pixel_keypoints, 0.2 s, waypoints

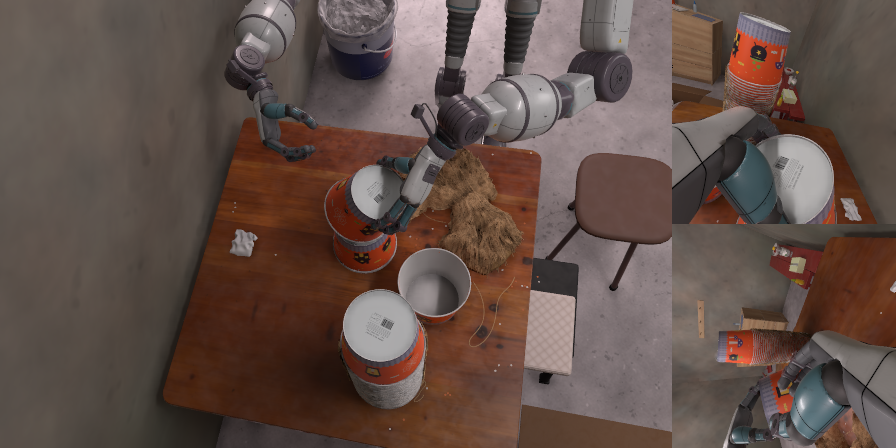R -66 -201 1469, 87 30 -40, -23 95 22, 36, tips 21 29 153, 30 86 154, 6 86 155. L 97 -68 1445, -66 19 73, 3 -96 28, 119, tips 13 16 149, 31 -134 148, 5 -134 149. Camera 1619, -10 -40 -91

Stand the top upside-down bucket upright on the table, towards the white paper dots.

R431351496477350496471389496t500500500i500501500m500500500 L608448505557411482557501492t500498501i500501501m500502500
